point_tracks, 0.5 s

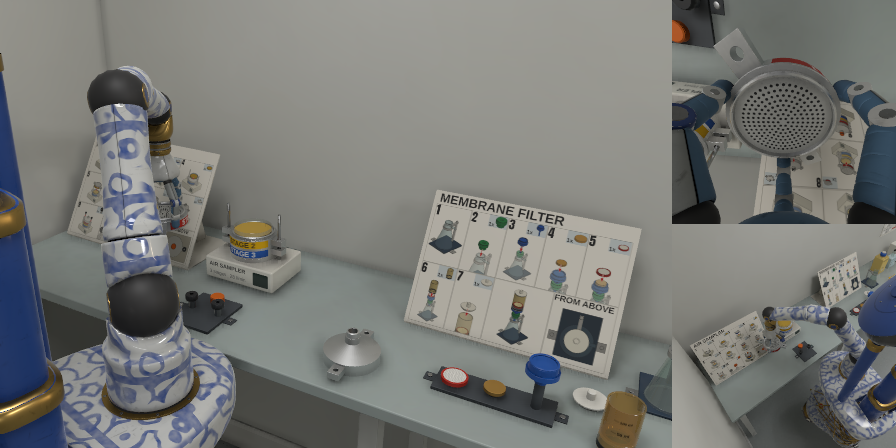R -408 -25 1441, -4 92 40, -66 -33 68, 108, tips 0 -62 147, 53 30 147, -54 31 147. Base. Camera 724, 4 -92 -39
0: (157.7, 163.7, 1.393)
1: (174.5, 221.3, 1.398)
2: (149.0, 204.1, 1.484)
3: (0.000, -0.062, 0.147)
4: (0.053, 0.030, 0.147)
5: (-0.054, 0.031, 0.147)
base: (0.000, 0.000, 0.000)

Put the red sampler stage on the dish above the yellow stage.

0: (197.2, 144.9, 1.389)
1: (219.4, 199.2, 1.414)
2: (181.2, 189.8, 1.461)
3: (0.000, -0.039, 0.146)
4: (0.022, 0.014, 0.144)
5: (-0.024, 0.013, 0.144)
